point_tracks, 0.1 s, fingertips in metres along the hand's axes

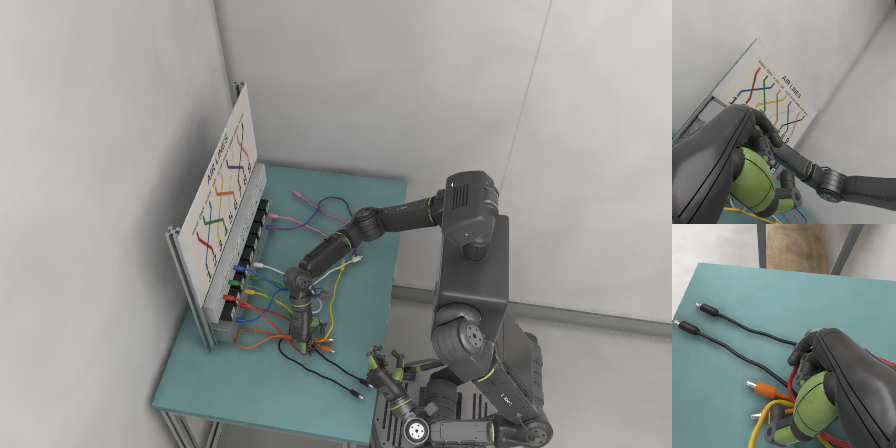R -50 359 1920, 50 58 65, -45 81 -38, 32, tips 15 15 109, 15 80 110, 6 43 74, -10 41 66, -21 39 60. L 134 323 1677, 9 -82 57, 88 33 34, 17, tips 17 -25 106, 17 -69 108, 6 -44 75, -10 -40 66, -21 -39 59. Base. Camera 1746, -2 -64 -77
0: (297.0, 322.9, 1.842)
1: (322.2, 334.2, 1.930)
2: (314.4, 349.3, 1.911)
3 thumb: (0.015, 0.015, 0.109)
4 index: (0.015, 0.080, 0.110)
5 middle: (0.006, 0.043, 0.074)
6 ring: (-0.010, 0.041, 0.066)
7 little: (-0.021, 0.039, 0.060)
10: (383.4, 389.4, 1.609)
11: (391.7, 347.3, 1.683)
12: (379.7, 343.6, 1.671)
13 thumb: (0.017, -0.025, 0.106)
14 index: (0.017, -0.069, 0.108)
15 middle: (0.006, -0.044, 0.075)
16 ring: (-0.010, -0.040, 0.066)
17 little: (-0.021, -0.039, 0.059)
base: (0.000, 0.000, 0.000)

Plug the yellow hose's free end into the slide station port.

0: (302.2, 321.7, 1.849)
1: (323.7, 338.2, 1.934)
2: (315.3, 352.6, 1.907)
3 thumb: (0.015, 0.014, 0.110)
4 index: (0.015, 0.081, 0.110)
10: (383.4, 389.4, 1.609)
11: (391.7, 347.3, 1.683)
12: (379.7, 343.5, 1.671)
13 thumb: (0.017, -0.024, 0.106)
